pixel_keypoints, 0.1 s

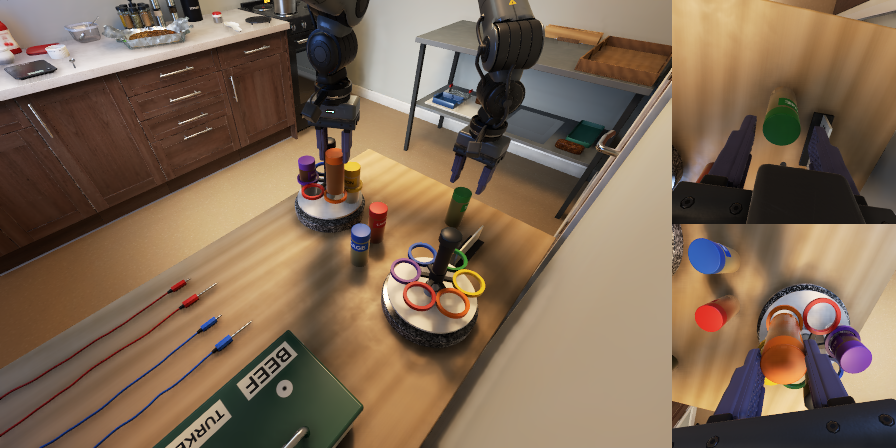R -3 -152 682, 2 72 70, -97 -16 19, 40. L 310 -99 737, 1 71 71, 72 49 -50, 54. Base. Camera 579, -1 -71 -70

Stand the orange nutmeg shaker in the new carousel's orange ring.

R497317506509400507487395504 L646367500645446500616426500 B500500500
